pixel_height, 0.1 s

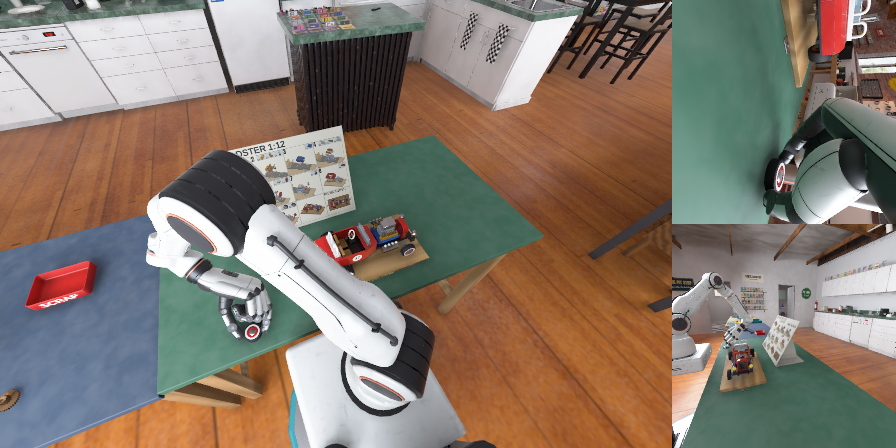R -223 713 199, 19 69 -70, 97 0 26, 23, tips 21 35 176, 22 97 178, 9 61 101, -14 57 91, -30 56 82. Base. Camera 733, 0 79 61, 100 0 0

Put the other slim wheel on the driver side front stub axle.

R253324032496501503485t501519495i502481495m500500495r500500496l501501497 B500500500
